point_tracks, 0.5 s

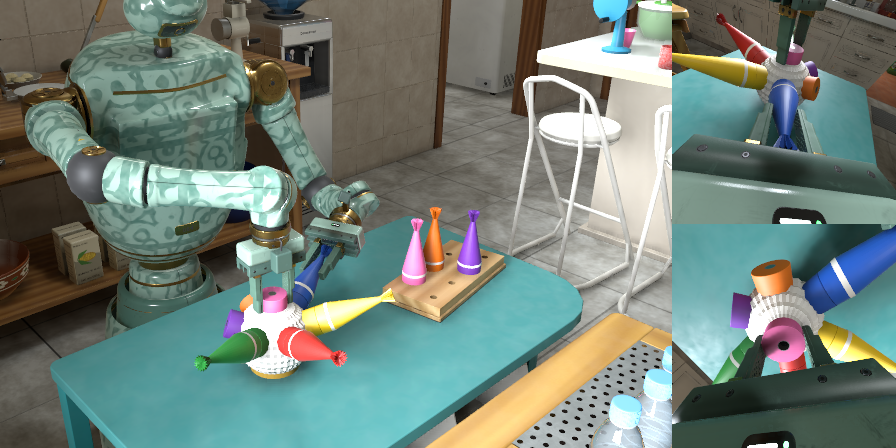R -111 135 1286, 0 90 43, 82 -24 52, 50. L -43 90 1423, -43 66 -62, -89 -18 42, 31. Base. Camera 803, 0 -91 -42
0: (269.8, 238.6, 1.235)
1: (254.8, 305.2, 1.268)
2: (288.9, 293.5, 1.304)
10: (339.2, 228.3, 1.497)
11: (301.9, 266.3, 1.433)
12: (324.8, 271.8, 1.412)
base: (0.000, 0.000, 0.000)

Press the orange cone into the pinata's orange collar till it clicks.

0: (269.6, 241.1, 1.235)
1: (255.9, 307.0, 1.270)
2: (287.5, 296.4, 1.302)
10: (340.0, 226.5, 1.499)
11: (297.4, 263.1, 1.441)
12: (331.0, 271.1, 1.409)
base: (0.000, 0.000, 0.001)
